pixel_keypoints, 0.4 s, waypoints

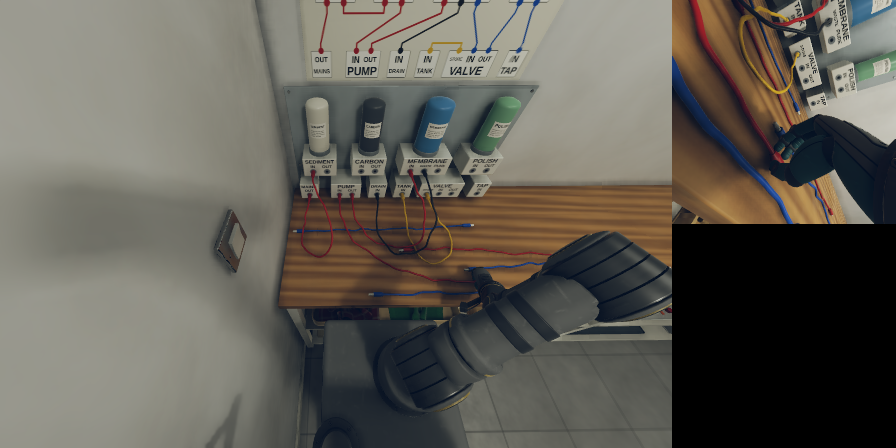R 470 194 742, 39 44 81, 8 -89 44, 11, tips 13 30 102, 20 55 105, 5 53 104. Base. Head 0 52. Camera 1539, 0 -62 -79

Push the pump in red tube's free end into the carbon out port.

R643572506640597500638576510t500485503i500502501m500503501 B500500500 E499499
